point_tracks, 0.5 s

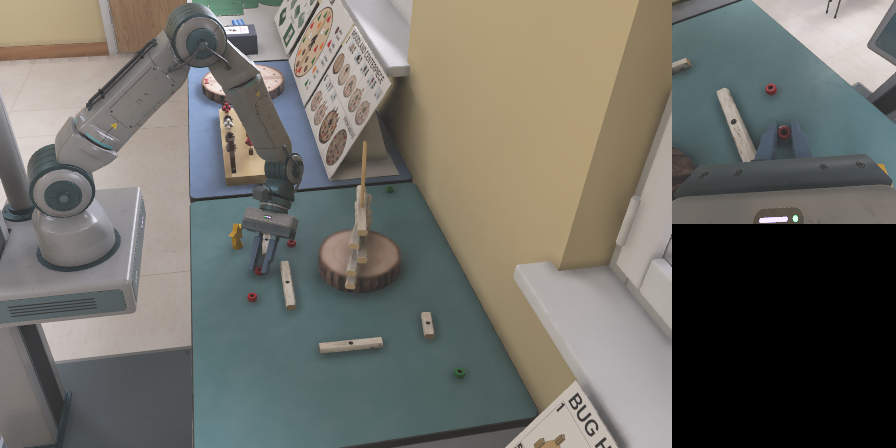R -165 92 1374, -23 96 -13, -95 -19 23, 19. Camera 910, 2 -81 -59
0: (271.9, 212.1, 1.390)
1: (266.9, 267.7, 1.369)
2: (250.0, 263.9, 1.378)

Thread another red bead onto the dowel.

0: (282.0, 177.8, 1.350)
1: (277.3, 234.3, 1.330)
2: (263.9, 232.0, 1.336)
